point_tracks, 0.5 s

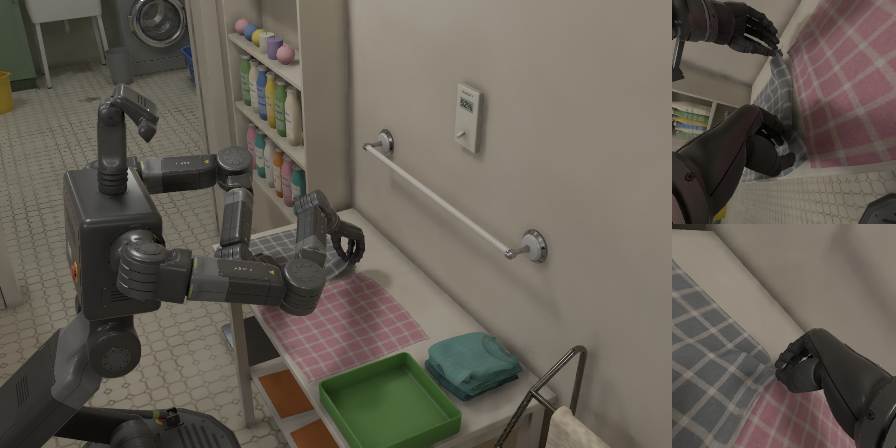R 29 92 1909, 6 89 46, 81 -31 50, 0, tips 15 43 123, 22 57 126, 4 54 125, -12 49 122, -28 51 109. L -186 172 1841, -16 63 76, -73 44 -52, 19, tips 15 -29 124, 21 -64 126, 4 -63 125, -13 -64 122, -28 -66 109. Base. Camera 1841, -2 -86 -50
0: (343.2, 217.5, 1.854)
1: (342.7, 258.0, 1.904)
2: (348.6, 255.5, 1.914)
3: (0.015, 0.043, 0.123)
4: (0.022, 0.057, 0.126)
5: (0.004, 0.054, 0.125)
6: (-0.012, 0.049, 0.122)
7: (-0.028, 0.051, 0.109)
10: (268.4, 261.4, 1.751)
11: (258.4, 292.1, 1.831)
12: (270.2, 284.8, 1.852)
13: (0.015, -0.029, 0.124)
14: (0.021, -0.064, 0.126)
15: (0.004, -0.063, 0.125)
16: (-0.013, -0.064, 0.122)
17: (-0.028, -0.066, 0.109)
base: (0.000, 0.000, 0.000)

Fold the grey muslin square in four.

0: (343.3, 217.5, 1.855)
1: (342.8, 258.0, 1.905)
2: (348.7, 255.5, 1.915)
3: (0.016, 0.053, 0.119)
4: (0.021, 0.047, 0.123)
5: (0.004, 0.051, 0.123)
10: (261.4, 255.1, 1.754)
11: (254.1, 287.0, 1.835)
12: (270.2, 282.4, 1.848)
13: (0.015, -0.026, 0.124)
14: (0.021, -0.066, 0.126)
15: (0.004, -0.067, 0.125)
16: (-0.013, -0.066, 0.122)
17: (-0.028, -0.068, 0.109)
